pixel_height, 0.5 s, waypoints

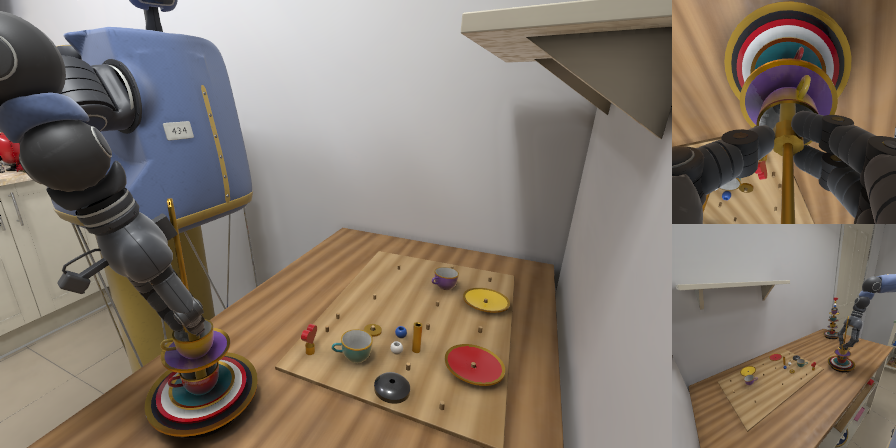R -220 307 449, 24 94 24, -70 -1 72, 13, tips 0 -18 176, 15 15 177, -15 19 178. Base. Camera 475, 0 35 94, 100 1 0

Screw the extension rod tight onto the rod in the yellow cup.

R188315168500500500509t500495500i500505500m500505500 B500500500
